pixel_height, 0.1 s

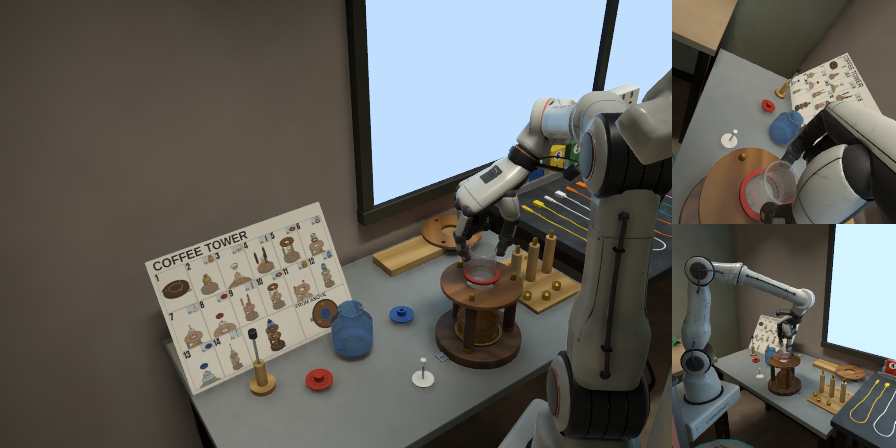R 257 693 1000, 1 100 -2, -99 1 -15, 31, tips 21 31 177, 21 102 178, 9 64 89, -14 61 80, -31 59 72. Base. Camera 935, -4 52 85, 100 7 0

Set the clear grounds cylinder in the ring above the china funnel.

R482251238500500500485t501511498i501488498m500499501r500500500l501500500
